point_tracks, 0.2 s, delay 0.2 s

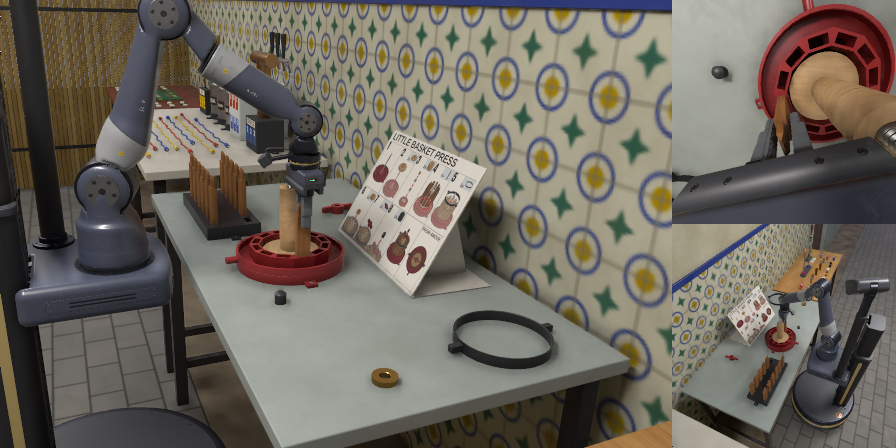R -71 -8 1386, -3 94 33, -39 -32 86, 20. Base. Camera 587, 3 -94 -33
0: (303.4, 166.3, 1.347)
1: (305.8, 222.1, 1.369)
2: (299.5, 216.5, 1.404)
base: (0.000, 0.000, 0.000)

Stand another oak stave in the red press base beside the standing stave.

0: (301.3, 166.1, 1.344)
1: (304.9, 222.8, 1.362)
2: (296.8, 215.4, 1.407)
